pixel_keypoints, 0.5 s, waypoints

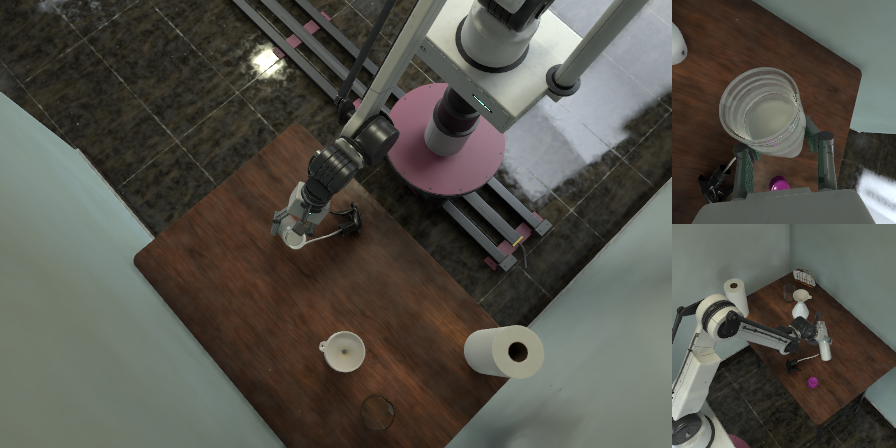R -115 23 1156, -45 53 72, -89 -36 -29, 48. Camera 1287, 1 -25 -97

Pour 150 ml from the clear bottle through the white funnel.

R497556459480584470457573462
